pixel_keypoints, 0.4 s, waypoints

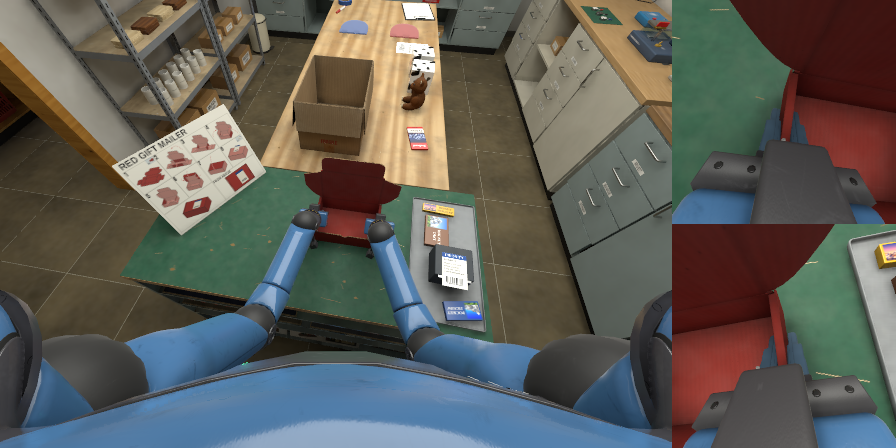R 155 -2 964, 12 -15 98, 98 14 -10, 13. L -65 -38 984, 12 -17 98, 98 15 -10, 13. Base. Head 0 58. Camera 850, 0 -53 -85

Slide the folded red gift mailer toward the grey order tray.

R541507507533496506546499504 L475491506489485504476483506 B500500500
